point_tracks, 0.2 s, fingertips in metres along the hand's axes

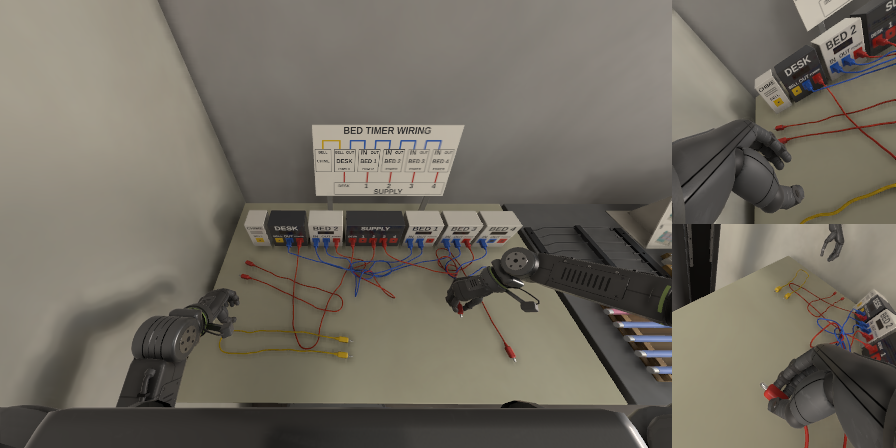R 349 233 627, 12 74 66, -99 1 16, 8, tips 14 30 104, 19 52 106, 4 51 105, -11 46 102, -23 47 92. L -261 221 572, 14 61 78, 17 76 -63, 28, tips 13 -19 104, 17 -60 105, 3 -59 105, -11 -60 102, -23 -62 91. Base. Head 0 50. Camera 703, 0 -64 -77
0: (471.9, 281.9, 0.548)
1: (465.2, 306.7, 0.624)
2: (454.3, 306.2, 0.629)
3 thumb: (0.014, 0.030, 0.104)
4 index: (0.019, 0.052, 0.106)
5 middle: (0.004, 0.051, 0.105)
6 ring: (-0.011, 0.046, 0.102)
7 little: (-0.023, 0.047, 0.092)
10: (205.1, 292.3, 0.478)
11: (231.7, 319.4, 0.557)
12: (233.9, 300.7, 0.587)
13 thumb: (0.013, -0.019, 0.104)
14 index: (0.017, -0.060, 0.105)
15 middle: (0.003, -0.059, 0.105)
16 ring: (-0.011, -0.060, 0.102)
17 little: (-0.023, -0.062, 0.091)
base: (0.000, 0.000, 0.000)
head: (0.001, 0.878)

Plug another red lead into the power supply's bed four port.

0: (450.2, 264.3, 0.580)
1: (447.3, 291.8, 0.651)
2: (439.8, 290.4, 0.658)
3 thumb: (0.016, 0.057, 0.091)
4 index: (0.017, 0.036, 0.099)
5 middle: (0.004, 0.043, 0.102)
6 ring: (-0.010, 0.043, 0.100)
10: (205.1, 292.3, 0.478)
11: (231.7, 319.4, 0.557)
12: (233.8, 300.7, 0.586)
head: (0.000, 0.878)
